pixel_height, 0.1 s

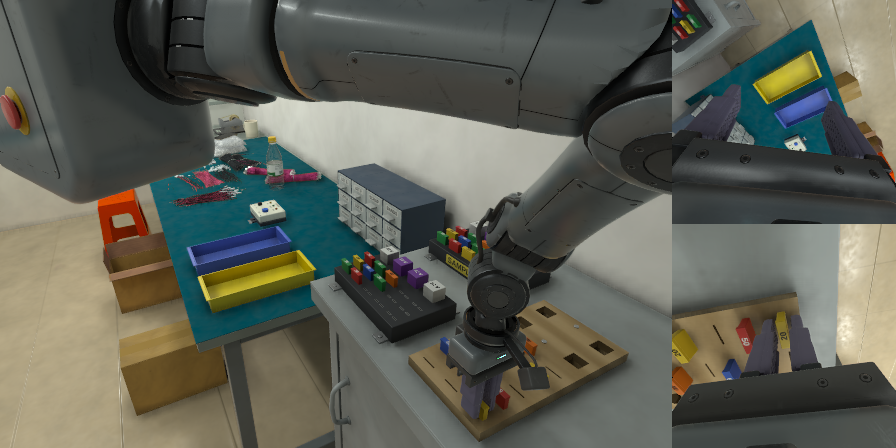R 190 510 442, 0 100 0, -90 0 -45, 18. L -253 135 902, 0 100 0, -97 0 24, 94. Base. Camera 550, -1 44 90, 100 3 0

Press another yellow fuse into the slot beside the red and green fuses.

R477401040500500500482 L215094415500500500500 B500500500
